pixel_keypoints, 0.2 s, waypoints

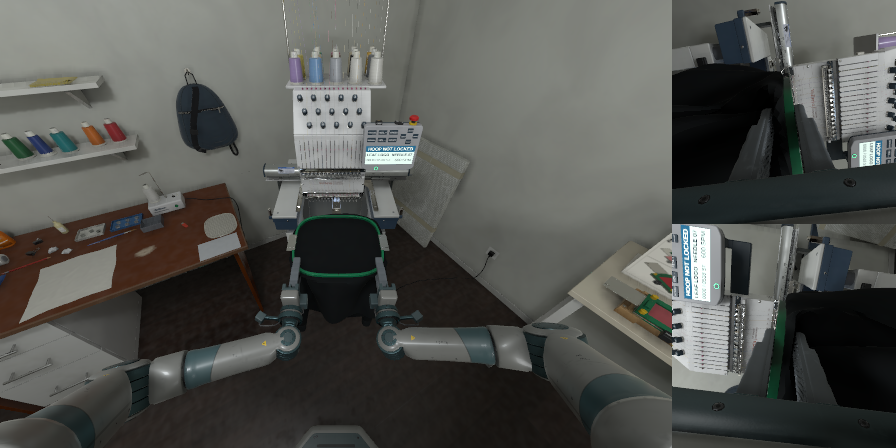R 148 139 799, 0 -69 73, -1 73 69, 22. L -134 140 799, -2 -68 73, 1 -73 -68, 25. Base. Head 0 43. Camera 869, 0 -73 -68

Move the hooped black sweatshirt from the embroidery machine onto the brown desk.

R550591431544539446543545428 L454591431458539447458545427 B500500500
